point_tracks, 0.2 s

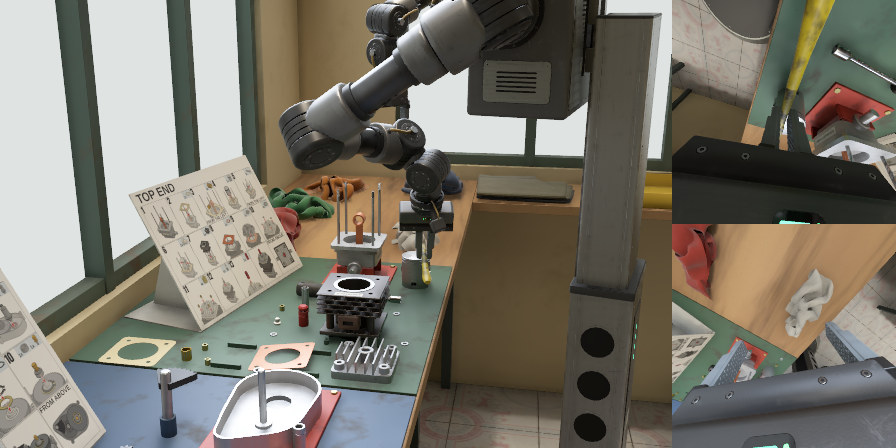R 127 -230 2016, 1 96 28, 83 -17 53, 110. L 191 60 1696, 3 80 60, -100 -1 5, 11. Base. Camera 1435, -1 -96 -28
0: (384.4, 86.4, 1.981)
1: (363.8, 136.3, 1.981)
2: (404.0, 130.7, 2.050)
10: (425.5, 205.9, 1.624)
11: (416.1, 250.9, 1.696)
12: (430.4, 251.0, 1.695)
base: (0.000, 0.000, 0.000)

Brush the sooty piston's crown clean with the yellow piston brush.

0: (384.1, 86.8, 1.983)
1: (363.5, 136.6, 1.983)
2: (403.7, 131.0, 2.052)
10: (417.2, 201.7, 1.660)
11: (410.9, 246.3, 1.731)
12: (420.0, 246.4, 1.730)
